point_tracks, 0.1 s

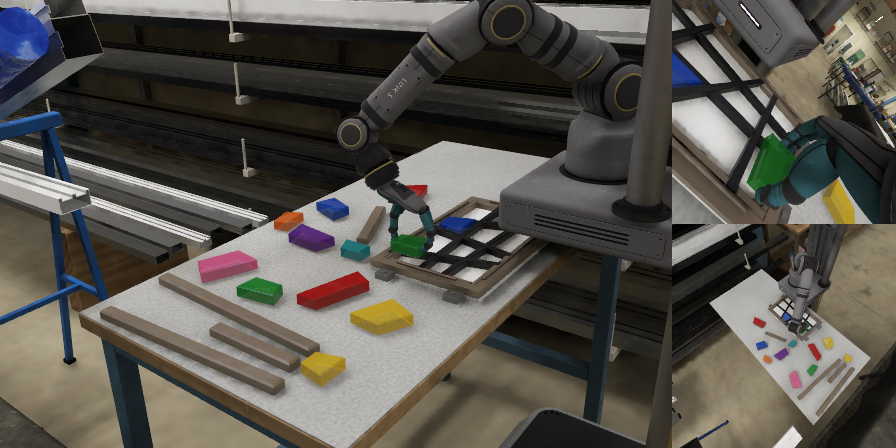R 137 30 1241, 4 92 39, 79 21 -58, 54, tips 13 5 105, 18 71 105, 3 71 105. Base. Camera 575, -4 -92 -39
0: (410.6, 176.9, 1.194)
1: (393.2, 235.0, 1.262)
2: (427.8, 244.1, 1.219)
3: (0.013, 0.005, 0.105)
4: (0.018, 0.071, 0.105)
5: (0.003, 0.071, 0.105)
base: (0.000, 0.000, 0.000)

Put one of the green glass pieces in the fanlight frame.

0: (410.4, 182.2, 1.200)
1: (396.4, 241.1, 1.262)
2: (424.1, 248.3, 1.228)
3: (0.013, 0.019, 0.104)
4: (0.017, 0.063, 0.105)
5: (0.003, 0.066, 0.104)
